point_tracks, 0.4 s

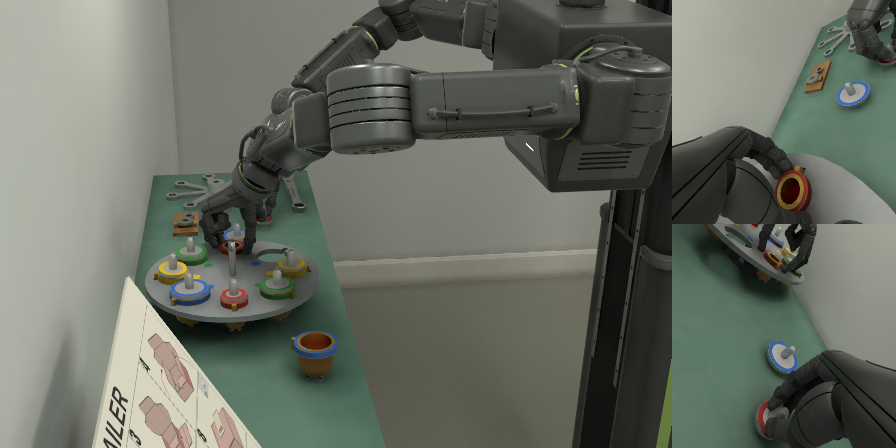R -132 -21 1615, -1 92 39, -68 29 -68, 5, tips 13 29 104, 20 45 105, 6 47 105, -8 34 54, -17 33 49. L -159 30 1371, -1 92 39, 86 21 -47, 41, tips 13 -13 105, 20 -66 106, 5 -66 105, -9 -36 47, -18 -35 43. Base. Camera 1419, 1 -92 -39
0: (260.3, 148.3, 1.568)
1: (267.0, 209.6, 1.624)
2: (257.1, 213.4, 1.607)
3: (0.013, 0.029, 0.104)
4: (0.020, 0.045, 0.105)
5: (0.006, 0.047, 0.105)
6: (-0.008, 0.034, 0.054)
7: (-0.017, 0.033, 0.049)
10: (228.2, 168.6, 1.324)
11: (247.5, 246.6, 1.357)
12: (215.6, 238.0, 1.385)
13: (0.013, -0.013, 0.105)
14: (0.020, -0.066, 0.106)
15: (0.005, -0.066, 0.105)
16: (-0.009, -0.036, 0.047)
17: (-0.018, -0.035, 0.043)
base: (0.000, 0.000, 0.000)

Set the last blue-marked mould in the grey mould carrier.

0: (258.0, 135.3, 1.544)
1: (264.1, 198.3, 1.598)
2: (255.9, 201.3, 1.584)
3: (0.014, 0.038, 0.101)
4: (0.019, 0.040, 0.103)
5: (0.005, 0.042, 0.103)
6: (-0.008, 0.034, 0.051)
7: (-0.017, 0.033, 0.047)
10: (227.8, 140.3, 1.303)
11: (253.6, 221.6, 1.332)
12: (209.3, 211.0, 1.369)
13: (0.013, -0.001, 0.105)
14: (0.020, -0.078, 0.106)
15: (0.006, -0.078, 0.105)
16: (-0.009, -0.034, 0.052)
17: (-0.018, -0.033, 0.047)
